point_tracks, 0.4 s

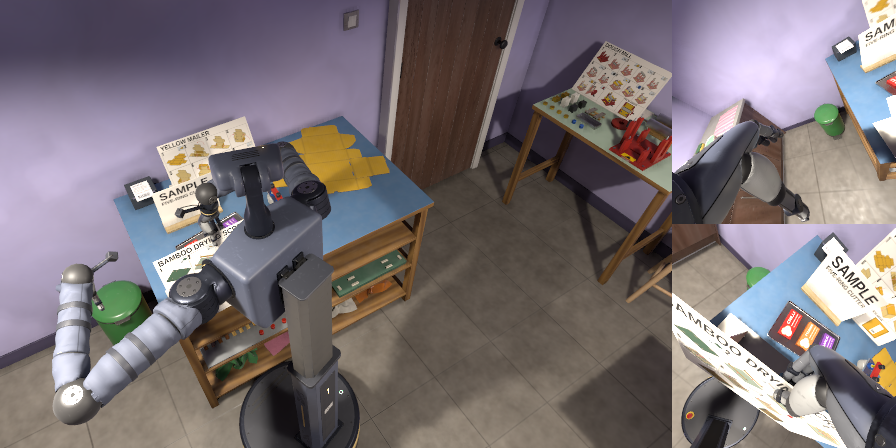R -436 65 1718, 28 89 36, -56 -15 82, 0, tips 15 38 124, 20 50 125, 3 50 125, -13 49 122, -27 47 109. L -716 209 1399, 0 67 74, 78 46 -42, 96, tips 15 12 123, 21 -106 124, 4 -106 125, -13 -107 122, -28 -104 102. Base. Camera 2397, 0 -67 -74
0: (200.0, 211.1, 1.675)
1: (213.9, 241.9, 1.709)
2: (211.9, 240.8, 1.726)
3: (0.015, 0.038, 0.124)
4: (0.020, 0.050, 0.125)
5: (0.003, 0.050, 0.125)
6: (-0.013, 0.049, 0.122)
7: (-0.027, 0.047, 0.109)
10: (71.7, 270.2, 1.310)
11: (99.8, 305.8, 1.374)
12: (77.4, 284.7, 1.424)
13: (0.015, 0.012, 0.123)
14: (0.021, -0.106, 0.124)
15: (0.004, -0.106, 0.125)
16: (-0.013, -0.107, 0.122)
17: (-0.028, -0.104, 0.102)
base: (0.000, 0.000, 0.000)

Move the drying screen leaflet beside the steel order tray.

0: (199.3, 212.6, 1.698)
1: (213.0, 242.9, 1.733)
2: (211.2, 241.8, 1.750)
3: (0.017, 0.070, 0.108)
4: (0.019, 0.029, 0.114)
5: (0.004, 0.043, 0.122)
6: (-0.012, 0.048, 0.121)
10: (71.7, 270.2, 1.310)
11: (99.8, 305.8, 1.374)
12: (77.5, 284.7, 1.424)
